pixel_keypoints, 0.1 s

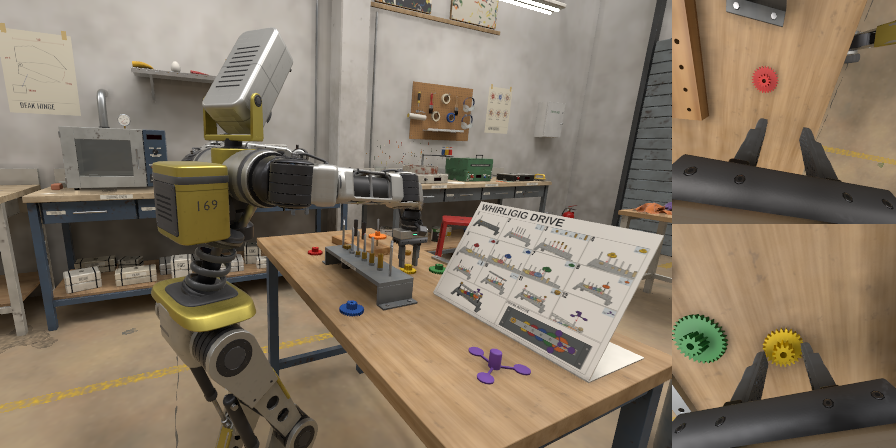R 246 133 1166, -3 98 21, -91 6 -42, 44. L -139 -47 1320, -2 98 22, -91 7 -41, 43. Base. Camera 407, 2 -98 -22

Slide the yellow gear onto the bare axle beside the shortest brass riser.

R573507501578556501563559501 L463434500 B500500500
